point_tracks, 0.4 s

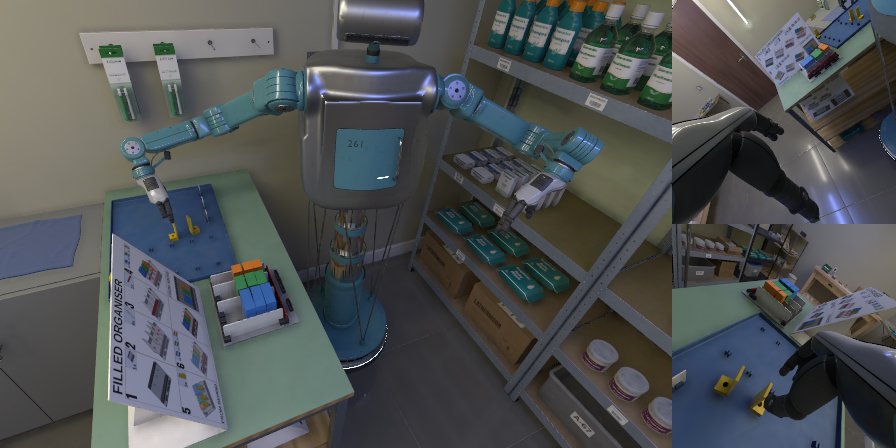R -535 -29 1173, 6 73 68, 51 56 -65, 22, tips 15 21 124, 15 72 126, 7 44 74. L 459 -6 930, -6 77 63, 83 -31 46, 96, tips 15 12 123, 21 -106 124, 4 -106 125. Base. Camera 857, 6 -77 -63
0: (153.9, 184.1, 1.091)
1: (167.4, 210.5, 1.186)
2: (170.2, 217.6, 1.159)
3: (0.015, 0.021, 0.124)
4: (0.015, 0.072, 0.126)
5: (0.007, 0.044, 0.074)
10: (533.9, 180.9, 0.854)
11: (528.1, 213.9, 0.957)
12: (500.5, 227.7, 0.903)
13: (0.015, 0.012, 0.123)
14: (0.021, -0.106, 0.124)
15: (0.004, -0.106, 0.125)
base: (0.000, 0.000, 0.000)

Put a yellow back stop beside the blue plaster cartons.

0: (156.5, 190.5, 1.107)
1: (169.4, 215.9, 1.202)
2: (172.2, 223.1, 1.175)
5: (0.006, 0.044, 0.074)
